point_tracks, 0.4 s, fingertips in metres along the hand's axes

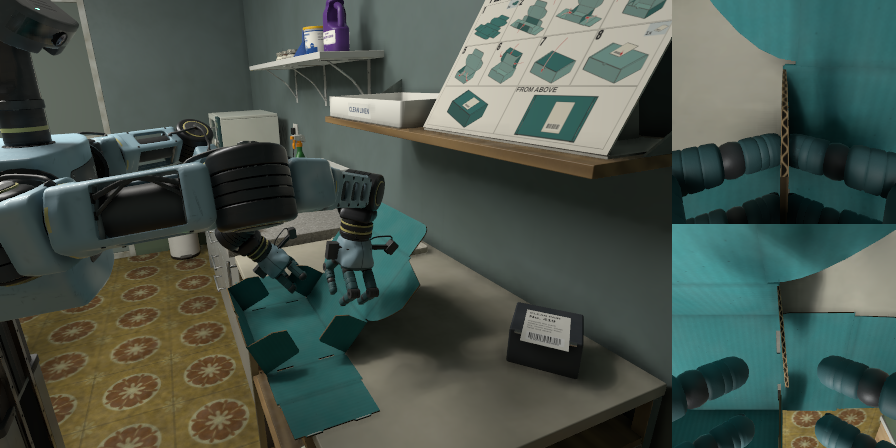R 19 150 807, -12 96 26, 38 29 -88, 33, tips 19 -25 109, 19 24 109, -19 25 109, -19 -24 110. L -83 147 1050, 65 60 47, 38 28 -88, 0, tips 19 6 107, 19 -6 108, -19 -6 107, -19 6 107. Base. Camera 1403, -4 -94 -33
0: (353.3, 242.4, 0.775)
1: (339.6, 295.5, 0.830)
2: (350.6, 308.1, 0.784)
3 thumb: (0.019, -0.025, 0.109)
4 index: (0.019, 0.024, 0.109)
5 middle: (-0.019, 0.025, 0.109)
6 ring: (-0.019, -0.024, 0.110)
10: (266.7, 254.9, 0.994)
11: (303.0, 283.6, 1.041)
12: (300.6, 280.3, 1.059)
13 thumb: (0.019, 0.006, 0.107)
14 index: (0.019, -0.006, 0.108)
15 middle: (-0.019, -0.006, 0.107)
16 ring: (-0.019, 0.006, 0.107)
base: (0.000, 0.000, 0.000)

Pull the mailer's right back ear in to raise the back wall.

0: (346.9, 268.5, 0.787)
1: (334.9, 320.6, 0.837)
2: (342.9, 331.4, 0.800)
3 thumb: (0.019, -0.019, 0.109)
4 index: (0.019, 0.018, 0.109)
5 middle: (-0.019, 0.019, 0.109)
6 ring: (-0.019, -0.018, 0.109)
10: (266.9, 255.6, 0.995)
11: (303.5, 283.7, 1.043)
12: (301.0, 280.5, 1.061)
13 thumb: (0.019, -0.006, 0.096)
14 index: (0.019, 0.013, 0.087)
15 middle: (-0.019, 0.013, 0.089)
16 ring: (-0.019, -0.012, 0.091)
